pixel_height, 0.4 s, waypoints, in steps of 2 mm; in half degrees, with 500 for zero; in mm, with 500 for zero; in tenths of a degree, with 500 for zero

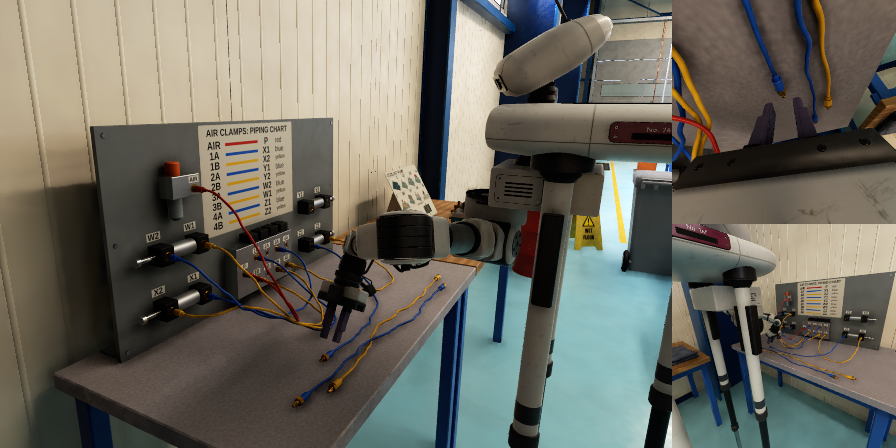R -9 525 1010, -29 86 -41, 80 -2 -60, 26. Base. Camera 1443, 0 24 97, 100 -1 0

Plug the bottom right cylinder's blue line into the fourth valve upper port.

R329349439501495500500 B500500500
